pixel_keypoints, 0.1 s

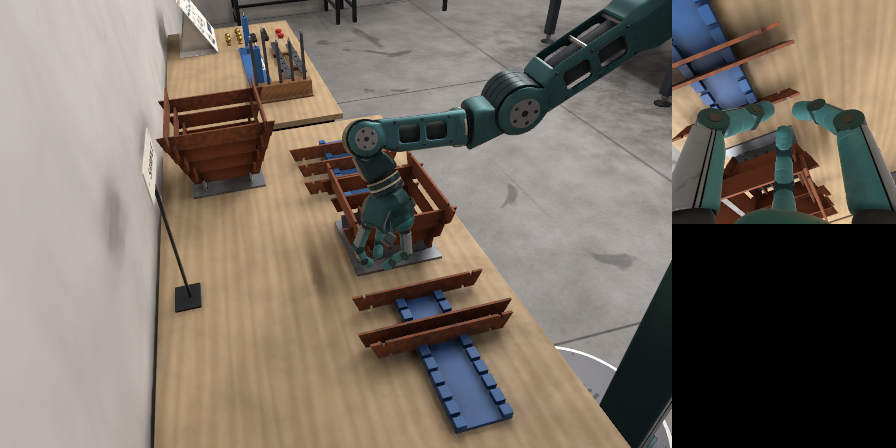R 81 67 961, -10 79 60, -82 -40 40, 22, tips 0 -20 152, 16 9 152, -17 10 152. Base. Camera 851, -5 -78 -62

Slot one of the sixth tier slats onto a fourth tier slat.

R557493495551574498528562485t500500500i500500500m500500499 B500500500
